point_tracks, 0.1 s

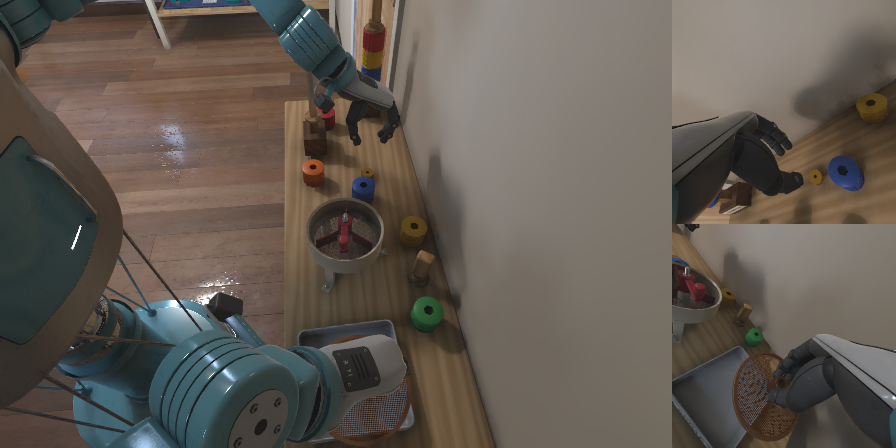R 27 180 402, 0 58 81, 95 -27 19, 13, tips 14 33 124, 24 61 125, 7 61 125. L 67 -169 688, 1 59 81, -96 23 -15, 36, tips 15 -21 124, 24 -72 125, 6 -73 125. Base. Camera 586, -1 -58 -81
0: (366.0, 351.4, 0.305)
1: (345.3, 386.8, 0.399)
2: (372.4, 376.6, 0.405)
3: (0.014, 0.033, 0.124)
4: (0.024, 0.061, 0.125)
5: (0.007, 0.061, 0.125)
10: (374.2, 79.3, 0.591)
11: (355.6, 138.6, 0.684)
12: (382.9, 133.1, 0.693)
13: (0.015, -0.021, 0.124)
14: (0.024, -0.072, 0.125)
15: (0.006, -0.073, 0.125)
base: (0.000, 0.000, 0.000)

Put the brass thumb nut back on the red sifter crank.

0: (366.2, 351.4, 0.305)
1: (350.8, 384.9, 0.400)
2: (367.2, 378.7, 0.404)
3: (0.016, 0.046, 0.120)
4: (0.022, 0.053, 0.123)
5: (0.006, 0.055, 0.122)
10: (372.9, 99.6, 0.633)
11: (355.6, 152.9, 0.726)
12: (381.5, 147.5, 0.734)
14: (0.023, -0.072, 0.125)
